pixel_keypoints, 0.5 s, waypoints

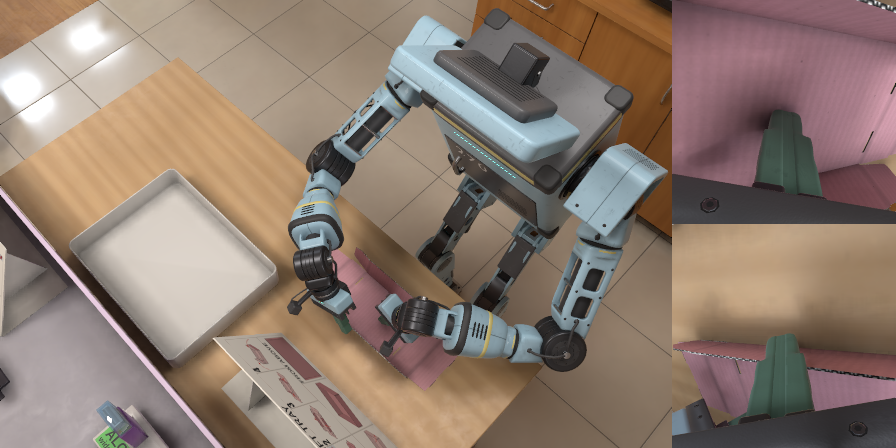R 22 245 1547, 35 76 55, -61 -26 75, 0. L 118 232 1597, -30 15 94, -63 -77 -8, 0. Base. Camera 1519, -3 -50 -87

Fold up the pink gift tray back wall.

R506579527526634526521630526 L565641508544635507551649508 B500500500
